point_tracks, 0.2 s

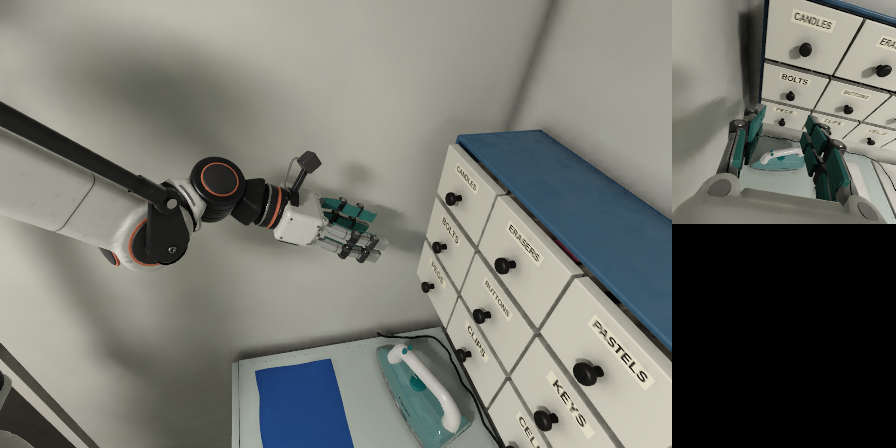R 51 16 615, 86 24 45, 21 63 -75, 60. Camera 1798, 4 -77 -63
0: (300.3, 214.3, 0.561)
1: (359.2, 217.9, 0.644)
2: (372.4, 248.9, 0.585)

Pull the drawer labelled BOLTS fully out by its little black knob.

0: (323.4, 230.1, 0.581)
1: (381.7, 225.1, 0.657)
2: (396.9, 256.1, 0.597)
